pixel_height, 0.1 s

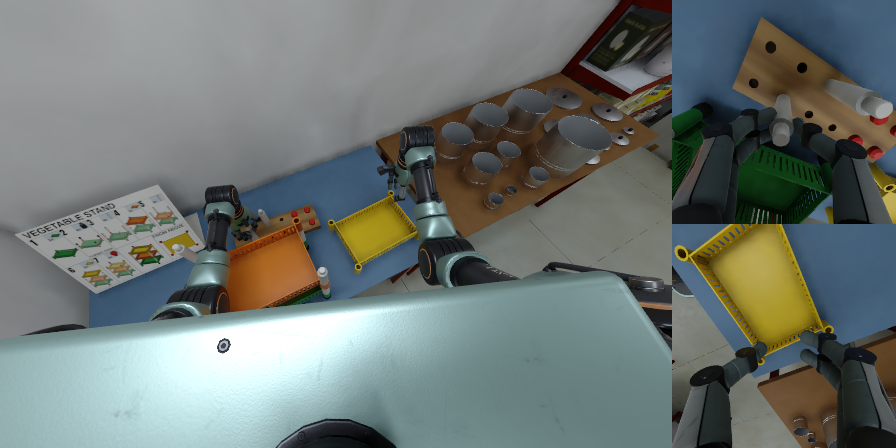R 209 657 458, 0 100 0, -8 0 100, 36, tips 0 -27 146, 12 26 147, -12 26 146. L -325 773 357, 0 100 0, 65 0 76, 13, tips 0 15 144, 12 -16 146, -12 -15 145. Base. Camera 899, 0 89 45, 100 0 0

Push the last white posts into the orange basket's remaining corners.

R394191242500500500501t500500500i500500500m500500500 L247227152500500500487t500473484i500524489m500522490 B500500500
